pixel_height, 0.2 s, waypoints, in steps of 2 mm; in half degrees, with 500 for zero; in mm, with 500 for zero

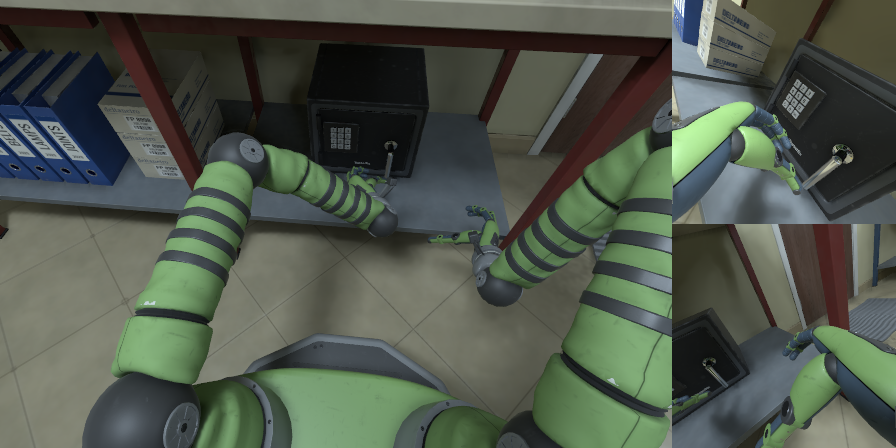R 293 721 495, -42 62 66, 81 -8 58, 118, tips 15 -28 141, 23 110 144, 6 110 144. L 115 778 709, 42 50 75, 87 2 -50, 46, tips 15 -10 146, 23 -72 144, 6 -71 144. Camera 1121, 0 82 57, 100 0 0

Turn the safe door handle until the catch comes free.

R451224200500500500500 L381174167499492498501t500500500i500500500m500500500
